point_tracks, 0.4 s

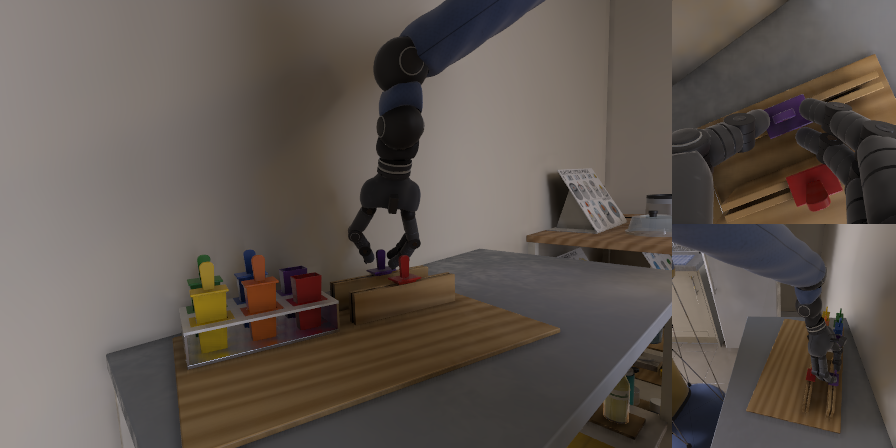R 94 63 743, -6 87 50, 100 6 2, 26, tips 0 -25 177, 15 24 178, -15 23 178. Camera 256, -5 -99 -11
0: (388.2, 201.4, 0.683)
1: (369.4, 253.1, 0.742)
2: (391.7, 254.3, 0.743)
3: (0.000, -0.025, 0.177)
4: (0.015, 0.024, 0.178)
5: (-0.015, 0.023, 0.178)

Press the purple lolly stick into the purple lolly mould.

0: (387.2, 201.4, 0.682)
1: (372.4, 253.4, 0.742)
2: (387.0, 254.2, 0.742)
3: (0.000, -0.016, 0.177)
4: (0.015, 0.015, 0.178)
5: (-0.015, 0.015, 0.178)
